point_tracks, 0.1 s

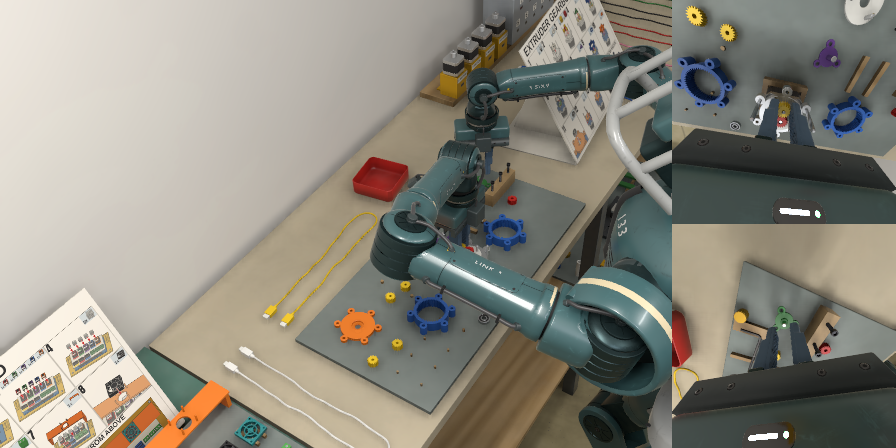R 316 -122 1768, 10 73 67, 99 -6 -9, 18. L 238 39 1561, 10 73 68, 60 -59 55, 16. Base. Camera 1193, -10 -73 -68
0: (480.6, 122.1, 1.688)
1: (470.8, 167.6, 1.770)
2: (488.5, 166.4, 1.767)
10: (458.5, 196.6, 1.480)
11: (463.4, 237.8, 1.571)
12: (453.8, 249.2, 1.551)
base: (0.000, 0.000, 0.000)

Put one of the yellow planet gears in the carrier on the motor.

0: (480.5, 122.1, 1.688)
1: (470.8, 167.7, 1.770)
2: (488.5, 166.5, 1.767)
10: (458.5, 197.0, 1.481)
11: (465.3, 235.9, 1.576)
12: (451.8, 251.9, 1.548)
